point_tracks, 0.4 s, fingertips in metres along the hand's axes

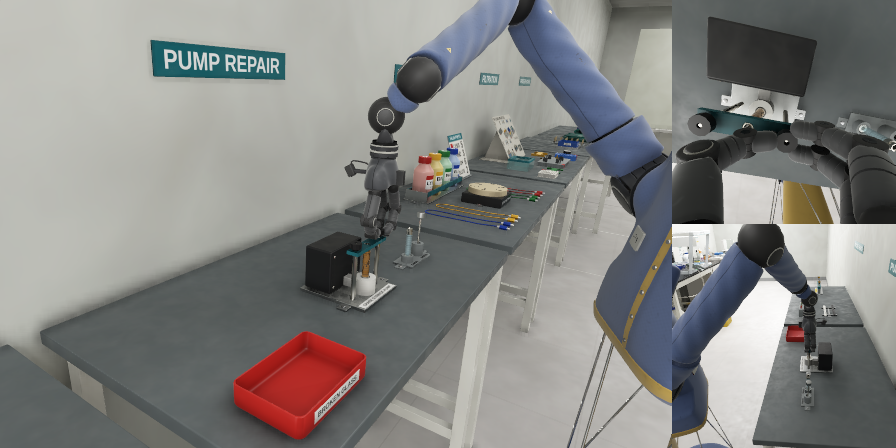R 95 25 1026, -4 95 31, 44 -26 86, 12, tips 0 -18 157, 15 16 160, -15 16 160. Camera 1289, 4 -95 -31
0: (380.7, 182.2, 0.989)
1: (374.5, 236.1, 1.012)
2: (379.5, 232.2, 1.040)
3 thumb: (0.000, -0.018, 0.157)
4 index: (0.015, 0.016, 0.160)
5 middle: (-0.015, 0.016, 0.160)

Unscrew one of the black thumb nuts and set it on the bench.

0: (381.9, 182.1, 0.989)
1: (380.0, 235.5, 1.016)
2: (375.9, 232.7, 1.034)
3 thumb: (0.000, 0.000, 0.146)
4 index: (0.015, 0.000, 0.150)
5 middle: (-0.015, -0.001, 0.151)
